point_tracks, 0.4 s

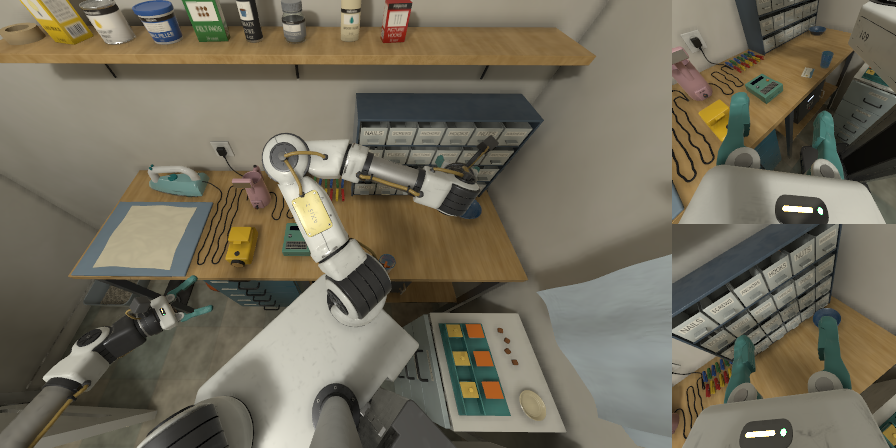R 305 -146 565, 44 -47 77, 88 40 -26, 72. L -346 179 570, 73 -39 56, 57 81 -17, 72. Camera 840, 0 -54 -84
0: (454.5, 180.9, 0.473)
1: (437.5, 159.4, 0.577)
2: (474.7, 171.5, 0.553)
10: (141.9, 323.8, 0.502)
11: (207.6, 309.0, 0.562)
12: (190.8, 277.9, 0.578)

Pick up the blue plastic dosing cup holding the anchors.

0: (450.6, 178.3, 0.482)
1: (435.2, 157.6, 0.585)
2: (471.5, 170.1, 0.561)
10: (142.0, 323.9, 0.502)
11: (207.7, 309.1, 0.562)
12: (190.8, 278.0, 0.577)
